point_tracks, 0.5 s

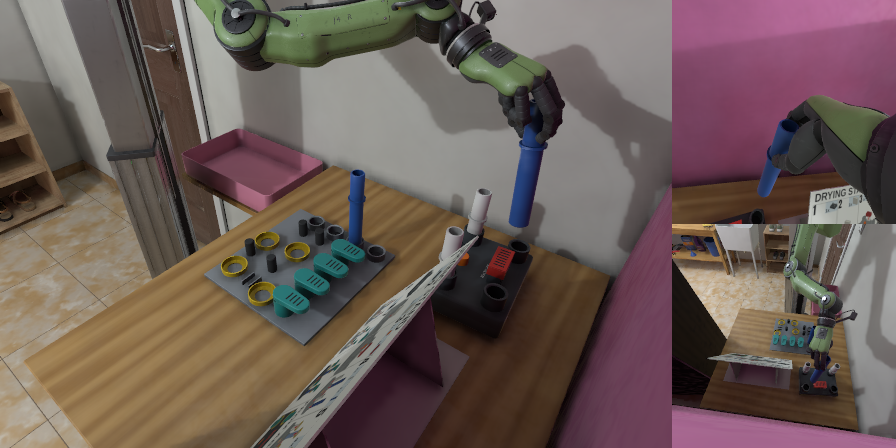R 285 -135 606, 45 78 43, 39 27 -88, 24, tips 15 25 124, 24 65 125, 7 63 125, -10 43 56. Base. Camera 662, 0 -79 -61
0: (511.6, 48.7, 0.554)
1: (522.0, 128.2, 0.626)
2: (546.7, 130.3, 0.587)
3: (0.015, 0.025, 0.124)
4: (0.024, 0.065, 0.125)
5: (0.007, 0.063, 0.125)
6: (-0.010, 0.043, 0.056)
base: (0.000, 0.000, 0.000)

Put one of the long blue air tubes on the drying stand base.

0: (507.2, 64.8, 0.567)
1: (521.7, 141.3, 0.632)
2: (537.5, 143.2, 0.606)
3: (0.018, 0.050, 0.116)
4: (0.022, 0.054, 0.122)
5: (0.006, 0.052, 0.120)
